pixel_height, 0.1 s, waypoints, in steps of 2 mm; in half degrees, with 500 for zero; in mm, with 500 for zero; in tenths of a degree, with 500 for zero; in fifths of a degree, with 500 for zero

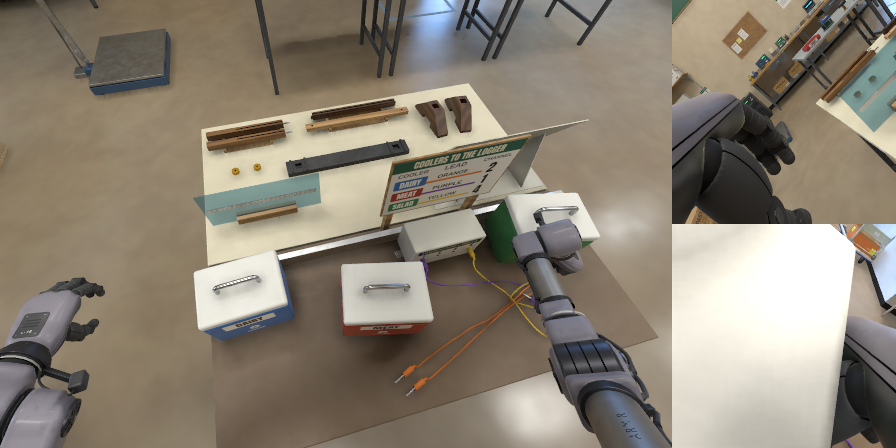R 605 820 343, -7 100 3, 100 7 2, 9, tips 14 36 124, 22 61 126, 5 59 125, -12 43 56, -28 40 51. L -466 584 150, -18 92 34, 7 36 -93, 40, tips 15 -19 124, 23 -75 126, 5 -74 125, -13 -75 122, -34 -75 110. Base. Head -15 60. Camera 1659, 0 87 50, 100 0 0

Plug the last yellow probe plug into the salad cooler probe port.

R556269440500500500514t500492500i501506500m500507500r500499504l500499503 L092307538500500500501t500500500i500501500m500500500r500500500l500500500 E501500
